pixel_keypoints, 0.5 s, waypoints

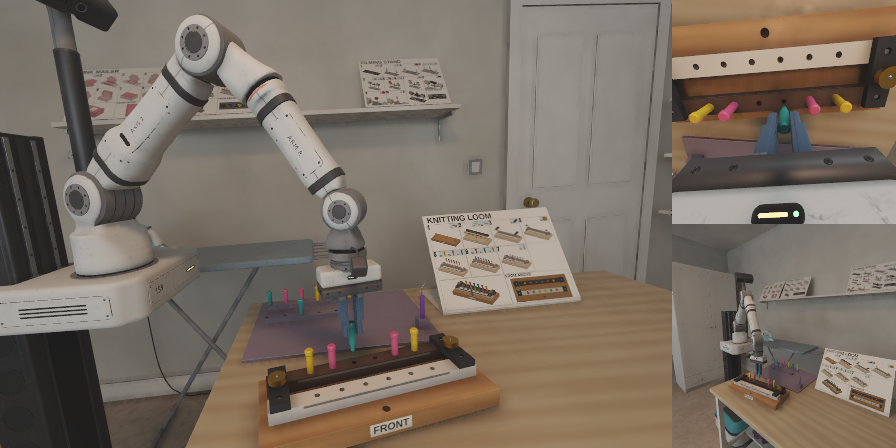R 30 194 570, 7 99 16, -97 10 -24, 14. Base. Camera 406, -6 -99 -15

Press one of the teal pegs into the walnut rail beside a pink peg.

R512566498520656494511660500
